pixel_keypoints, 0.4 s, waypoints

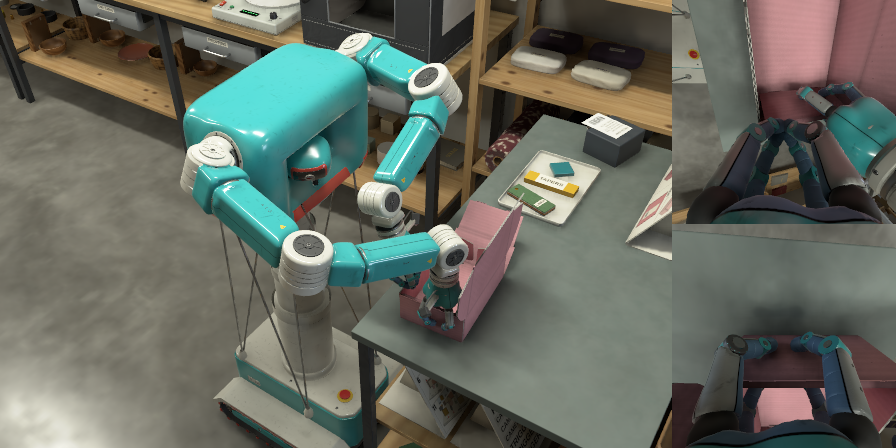R 229 208 1543, 6 76 65, -22 -62 75, 32, tips 0 -19 121, 19 0 120, 0 27 121, -26 0 121. L 161 125 1538, 34 81 47, 92 -38 -1, 1, tips 0 7 124, 7 0 124, 0 -7 124, -7 0 124. Base. Camera 1206, -6 -76 -65

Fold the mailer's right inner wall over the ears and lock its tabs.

R605590504605658507600640499t500504498i492500497m500491498r509500498 L555521501576586501570589501t500496497i493500496m500506496r507500496 B501500500
